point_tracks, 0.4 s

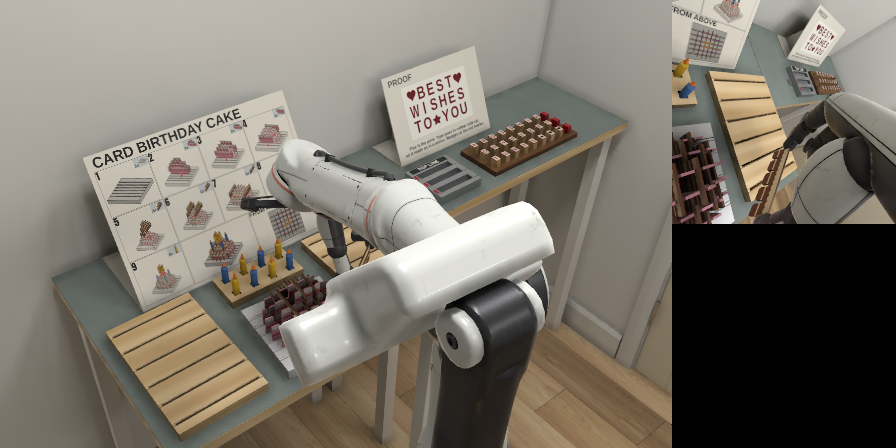R 43 61 1260, 26 81 53, 31 -59 74, 65, tips 21 7 176, 21 122 178, 9 64 89, -14 61 80, -31 59 72. Base. Camera 973, 0 -78 -62
0: (342.0, 201.3, 1.196)
1: (352.5, 274.2, 1.228)
2: (366.6, 243.4, 1.291)
3: (0.021, 0.007, 0.176)
4: (0.021, 0.122, 0.178)
5: (0.009, 0.064, 0.089)
6: (-0.014, 0.061, 0.080)
7: (-0.031, 0.059, 0.072)
base: (0.000, 0.000, 0.000)

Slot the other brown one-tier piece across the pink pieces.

0: (312.0, 202.0, 1.159)
1: (331.7, 271.4, 1.202)
2: (333.0, 244.3, 1.257)
3: (0.022, 0.017, 0.177)
4: (0.022, 0.112, 0.178)
6: (-0.014, 0.062, 0.079)
7: (-0.030, 0.059, 0.073)
